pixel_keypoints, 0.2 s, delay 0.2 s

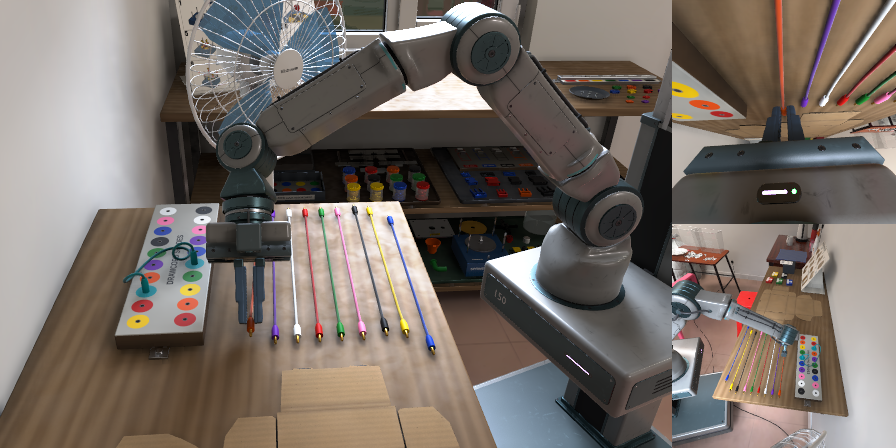R -112 119 820, 5 97 -22, 99 -2 14, 8. Camera 545, 2 -87 -50

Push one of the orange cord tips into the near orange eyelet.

R400453440389591477403590486
